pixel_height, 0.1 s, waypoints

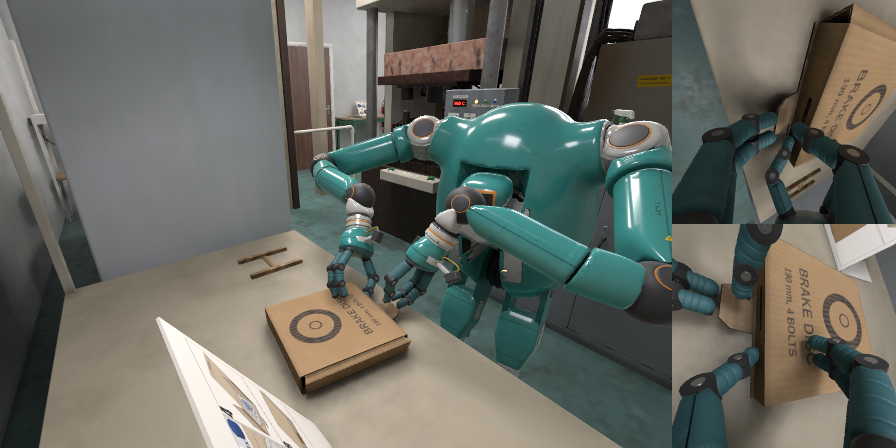R 25 409 615, -11 71 -69, -77 -50 -39, 56, tips 0 -36 146, 12 34 146, -12 40 147. L 109 405 590, -55 83 -4, -72 -49 -49, 16, tips 0 17 145, 12 -15 146, -12 -16 146. Base. Camera 447, -1 37 93, 100 3 0

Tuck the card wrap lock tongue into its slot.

R352299019504501495486t500512499i500500500m500456486 L393300032496501492493t500495499i500504499m500504500 B499500500
